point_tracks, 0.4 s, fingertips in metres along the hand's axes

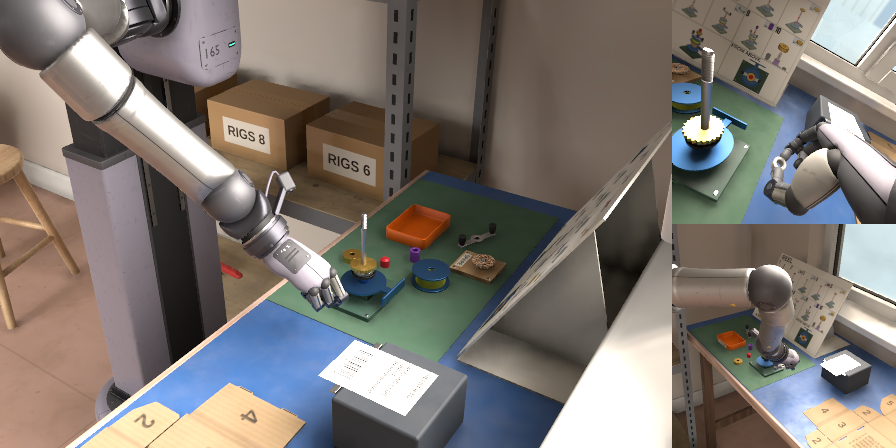R -12 103 1007, 27 66 70, 72 34 -60, 5, tips 15 26 90, 15 50 92, 5 37 55, -9 35 49. Base. Camera 652, -1 -86 -51
0: (299.5, 242.6, 0.922)
1: (320.0, 295.1, 1.014)
2: (333.1, 302.5, 0.999)
3 thumb: (0.015, 0.026, 0.090)
4 index: (0.015, 0.050, 0.092)
5 middle: (0.005, 0.037, 0.055)
6 ring: (-0.009, 0.035, 0.049)
base: (0.000, 0.000, 0.000)

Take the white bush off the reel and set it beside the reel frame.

0: (291.5, 284.3, 0.937)
1: (313.1, 332.9, 1.028)
2: (324.5, 339.9, 1.014)
3 thumb: (0.015, 0.027, 0.090)
4 index: (0.015, 0.048, 0.091)
6 ring: (-0.009, 0.035, 0.050)
